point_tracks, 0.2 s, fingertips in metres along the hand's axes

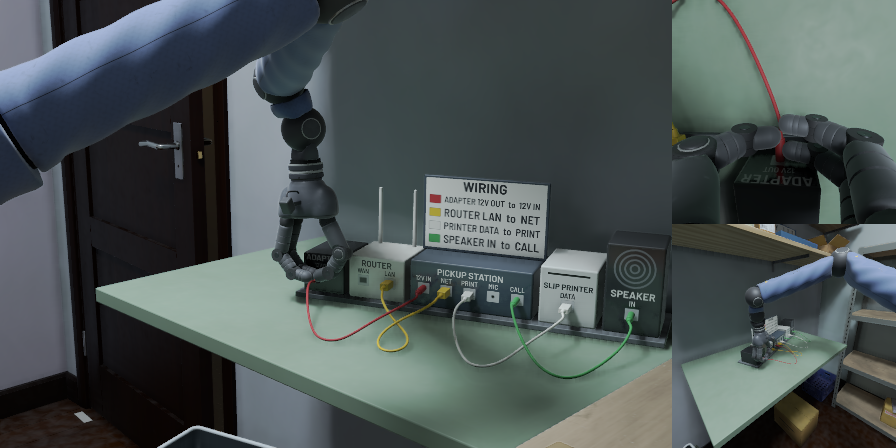R -40 98 1511, 6 99 14, -87 -2 50, 0, tips 0 -15 160, 15 4 160, -15 9 161. Base. Camera 474, 0 -98 -22
0: (307.7, 210.9, 1.495)
1: (317.0, 279.2, 1.506)
2: (307.2, 278.6, 1.516)
3 thumb: (0.000, -0.015, 0.160)
4 index: (0.015, 0.004, 0.160)
5 middle: (-0.015, 0.009, 0.161)
base: (0.000, 0.000, 0.000)

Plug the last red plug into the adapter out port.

0: (308.3, 210.5, 1.500)
1: (317.8, 278.5, 1.512)
2: (308.0, 278.0, 1.521)
3 thumb: (0.000, -0.008, 0.156)
4 index: (0.015, 0.000, 0.158)
5 middle: (-0.015, 0.003, 0.159)
